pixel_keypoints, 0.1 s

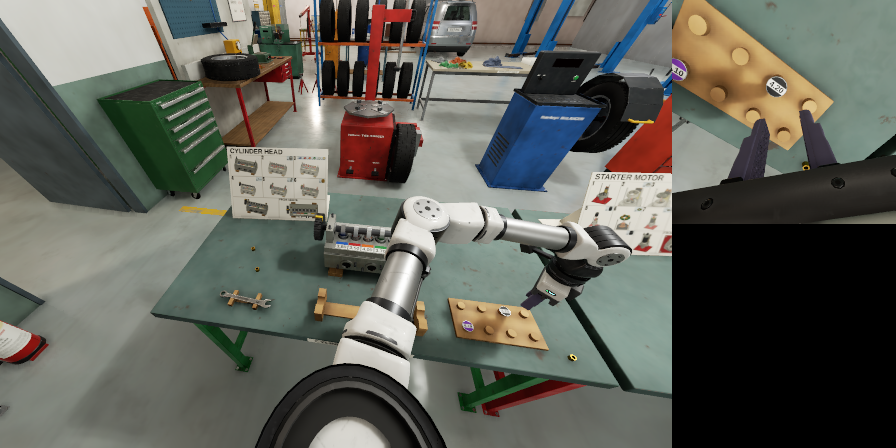R 521 203 601, 0 72 70, 75 -46 48, 32. Base. Camera 1477, 0 -72 -69

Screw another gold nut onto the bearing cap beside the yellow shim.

R746601475710649473711623484 B500500500
